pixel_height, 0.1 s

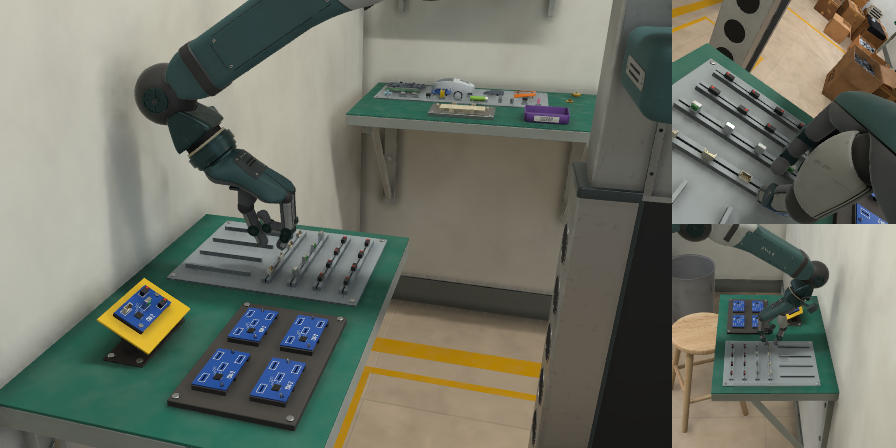R -88 380 791, 5 99 13, 95 0 -32, 4, tips 15 33 124, 16 61 125, 6 44 74. Base. Camera 427, 0 41 91, 100 0 0

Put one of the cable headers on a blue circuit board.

R280245030498500505501t500500500i500500500m500500500 B500500500
